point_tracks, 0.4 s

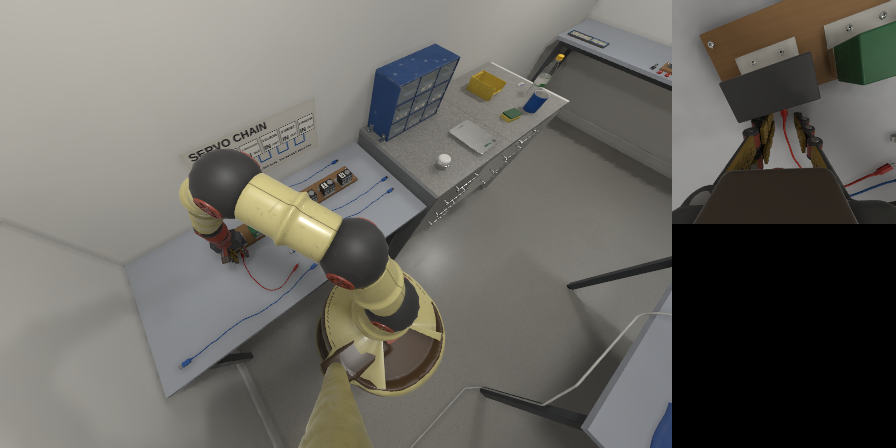R -401 133 943, -1 47 88, 93 -32 18, 32. Base. Camera 1727, 1 -47 -88
0: (228.0, 243.4, 0.837)
1: (233.4, 256.7, 0.938)
2: (245.9, 252.5, 0.948)
base: (0.000, 0.000, 0.000)

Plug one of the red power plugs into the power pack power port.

0: (229.4, 244.5, 0.846)
1: (234.5, 257.5, 0.947)
2: (246.9, 253.3, 0.957)
